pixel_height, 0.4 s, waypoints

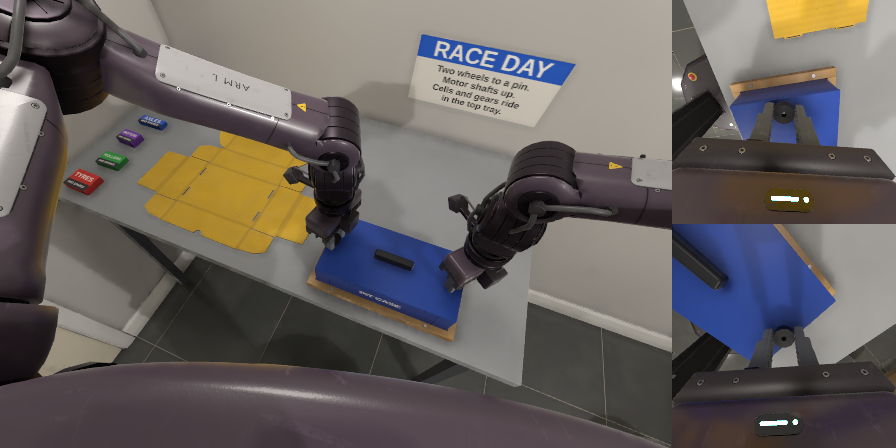R 234 556 228, 0 100 0, 89 0 45, 26. L -3 556 325, 0 100 0, 60 0 80, 26. Base. Head 7 57. Camera 644, 0 84 54, 100 0 0

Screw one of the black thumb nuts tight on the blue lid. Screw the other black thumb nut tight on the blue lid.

R458281087500601500489 L334237087500602500489 B500500500
